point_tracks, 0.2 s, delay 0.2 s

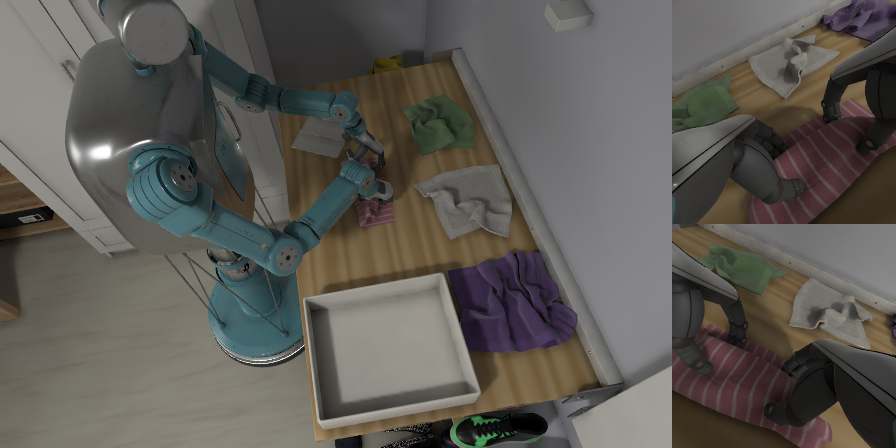R 102 -76 1352, -26 27 93, 96 3 26, 37, tips 15 21 124, 21 72 125, 4 73 125. L 91 -161 1405, -19 79 59, -96 -3 -26, 36, tips 15 -21 124, 21 -73 125, 5 -72 126. Base. Camera 1915, -11 -54 -84
0: (383.8, 183.1, 1.241)
1: (360.2, 196.8, 1.344)
2: (378.2, 197.7, 1.359)
3: (0.015, 0.021, 0.124)
4: (0.021, 0.072, 0.125)
5: (0.004, 0.073, 0.125)
10: (373.8, 135.7, 1.335)
11: (355.8, 170.2, 1.398)
12: (373.2, 171.3, 1.413)
13: (0.015, -0.021, 0.124)
14: (0.021, -0.073, 0.125)
15: (0.005, -0.072, 0.126)
base: (0.000, 0.000, 0.000)

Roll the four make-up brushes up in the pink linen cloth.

0: (385.2, 181.5, 1.236)
1: (359.2, 196.2, 1.334)
2: (376.8, 197.9, 1.352)
4: (0.022, 0.072, 0.125)
10: (374.8, 135.0, 1.333)
11: (354.3, 168.1, 1.395)
12: (371.3, 170.2, 1.413)
13: (0.015, -0.022, 0.124)
14: (0.021, -0.072, 0.125)
